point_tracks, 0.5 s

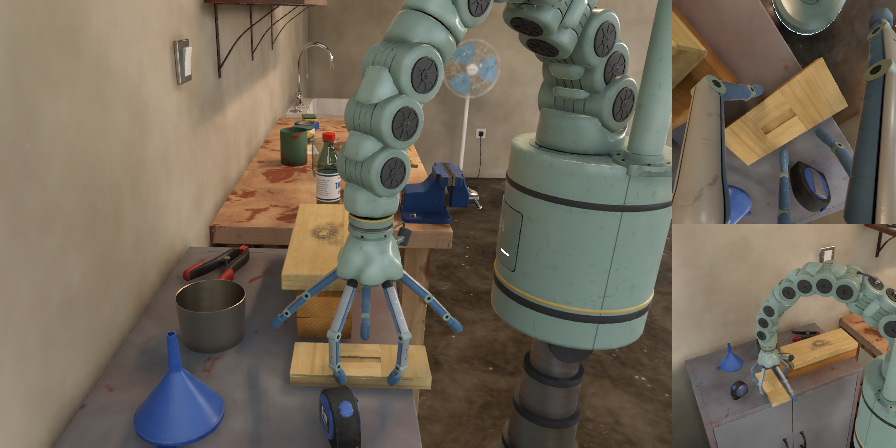R 44 193 809, -1 93 37, -3 37 -93, 105, tips 0 -59 192, 138 -45 165, 34 47 192, -34 47 192, -138 -45 165. Camera 502, 1 -93 -36
0: (367.8, 282.2, 0.765)
1: (364.2, 331.8, 0.867)
2: (366.3, 382.5, 0.751)
3: (0.000, -0.059, 0.192)
4: (0.138, -0.045, 0.165)
5: (0.034, 0.047, 0.192)
6: (-0.034, 0.047, 0.192)
7: (-0.138, -0.045, 0.165)

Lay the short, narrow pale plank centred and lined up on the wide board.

0: (367.6, 289.6, 0.768)
1: (364.0, 344.4, 0.855)
2: (365.5, 382.1, 0.769)
3: (0.000, -0.036, 0.189)
4: (0.133, -0.043, 0.170)
5: (0.023, 0.031, 0.190)
6: (-0.023, 0.031, 0.190)
7: (-0.133, -0.043, 0.170)
